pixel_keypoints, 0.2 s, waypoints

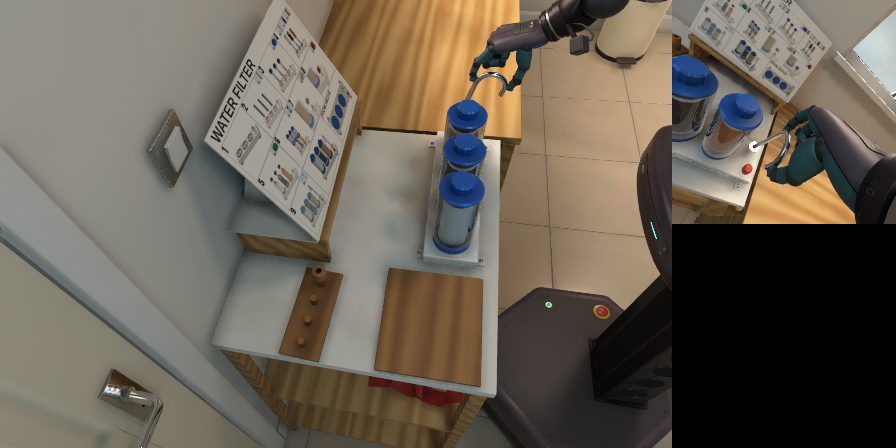R 321 -294 960, -9 53 84, -97 -25 5, 41, tips 15 9 124, 15 86 125, 6 45 62, -10 43 56, -22 42 51. Base. Camera 868, -9 -57 -82

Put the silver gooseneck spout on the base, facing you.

R672205499663287498640281500t502522497i502477497m500500500r500500500l501500500 B500500500
